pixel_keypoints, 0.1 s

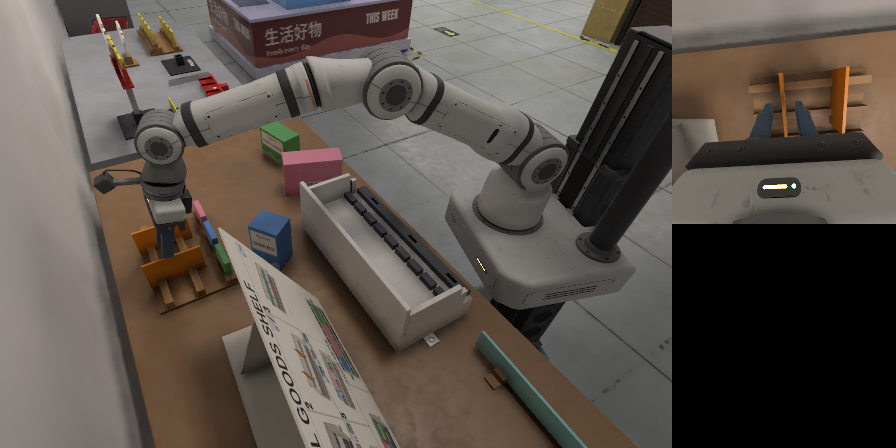R -324 39 763, -22 79 58, -50 -60 62, 32. Base. Camera 665, 2 -72 -69

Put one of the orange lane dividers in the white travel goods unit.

R327454501332544501325519500 B500500500
